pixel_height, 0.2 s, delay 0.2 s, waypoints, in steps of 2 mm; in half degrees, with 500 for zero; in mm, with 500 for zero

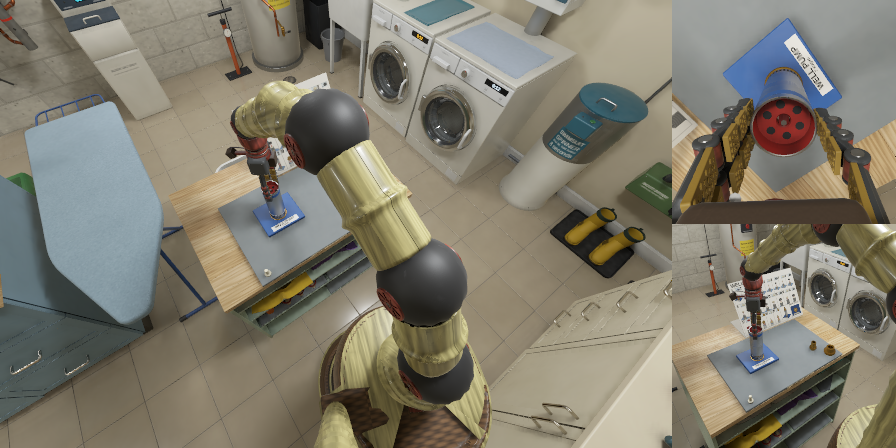R -222 747 563, 0 100 0, -1 0 -100, 58. Camera 1732, 0 87 49, 100 0 0

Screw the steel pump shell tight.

R269187493500577500515
